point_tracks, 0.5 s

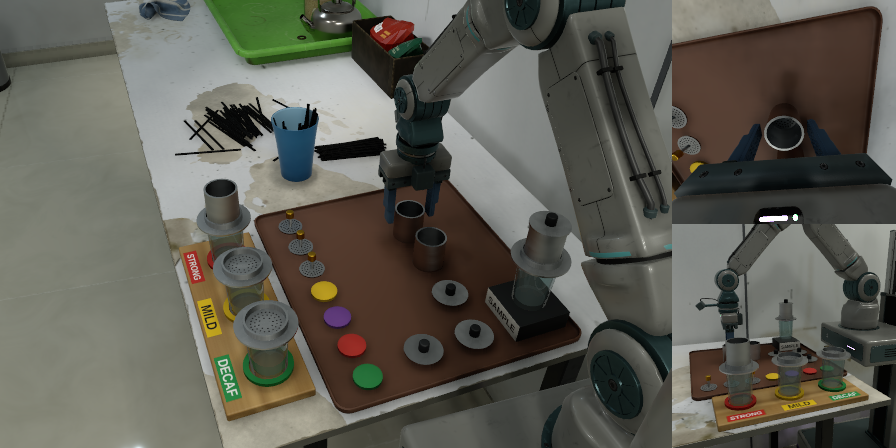R 129 -22 1127, -2 78 63, 96 -17 24, 65. Camera 743, 2 -78 -63
0: (415.3, 152.5, 1.052)
1: (385.9, 214.6, 1.117)
2: (431.1, 206.6, 1.137)

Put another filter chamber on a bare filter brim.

0: (415.1, 153.1, 1.053)
1: (390.6, 214.3, 1.120)
2: (426.3, 208.0, 1.136)
